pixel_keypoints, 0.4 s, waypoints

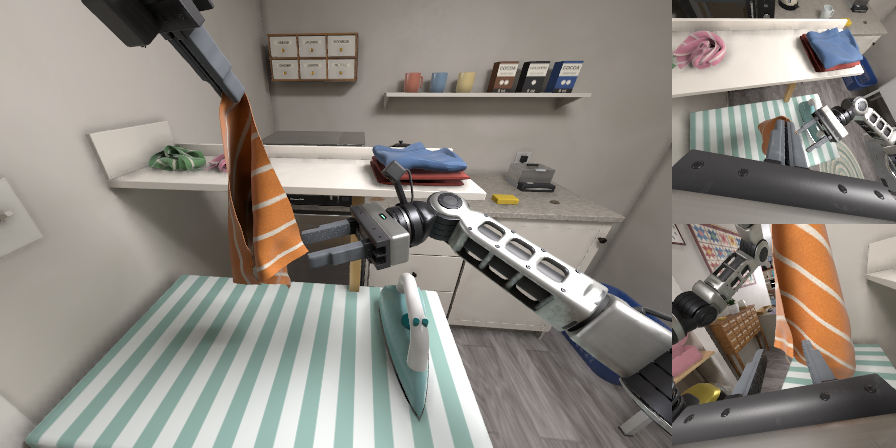R -32 33 359, -96 22 -16, -25 -46 85, 49. L -122 -154 285, 31 39 87, 88 23 -42, 2. Base. Head 14 29. Camera 1385, 0 -88 -48

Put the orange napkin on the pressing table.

R544510488470560487463519489 L280111500399296503387296497 B500500500 E500500
